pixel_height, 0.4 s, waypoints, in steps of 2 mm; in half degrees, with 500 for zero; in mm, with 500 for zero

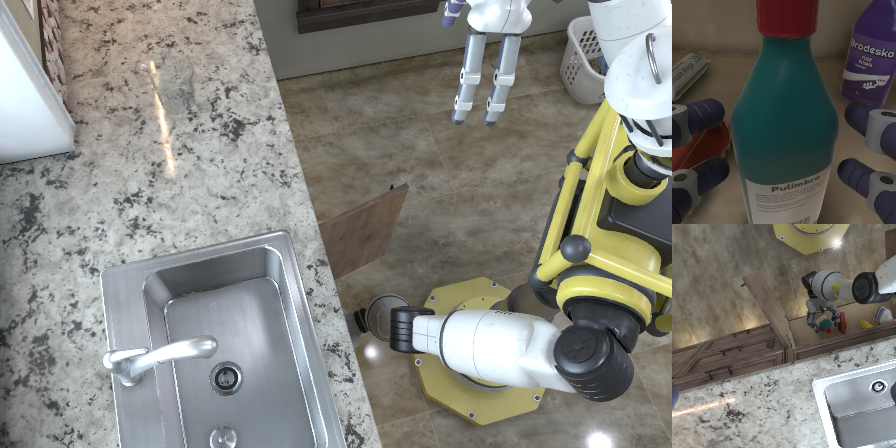R 312 862 759, 0 100 0, 0 0 -100, 202, tips 29 -117 235, 29 116 235, -29 116 235, -29 -116 235. L -1 2063 489, -88 33 -34, -36 0 93, 105, tips 29 66 235, 29 -65 234, -29 -65 234, -29 65 234. Camera 2199, 6 90 43, 100 -7 0

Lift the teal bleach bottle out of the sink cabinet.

R469063668t500500500i500500500m500500500r500500500 L297349068500501499490t500495500i500505500m500505500r500495500
